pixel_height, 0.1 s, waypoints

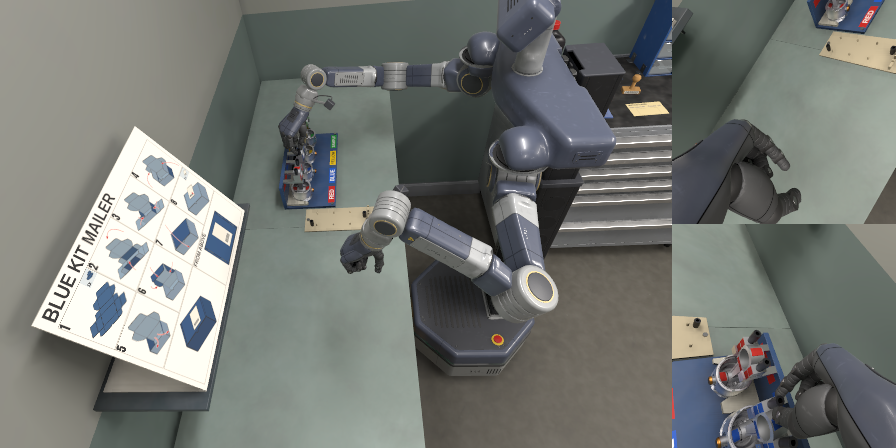R -212 917 1096, -2 100 0, -73 -2 -68, 0, tips 11 36 125, 17 59 126, 7 45 74, -9 41 65, -21 40 59. L 3 833 556, 24 96 -11, 87 -26 -43, 12, tips 15 -27 124, 15 -65 125, 7 -43 74, -10 -40 66, -22 -39 60. Base. Camera 1074, -7 77 64, 100 9 0

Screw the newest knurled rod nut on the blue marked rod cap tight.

R297148158500500500502t505497500i498504500m500499499r500500500l500500499 L369266241500501500501t500500500i499500500m500500500r500500500l500500500 B500500500
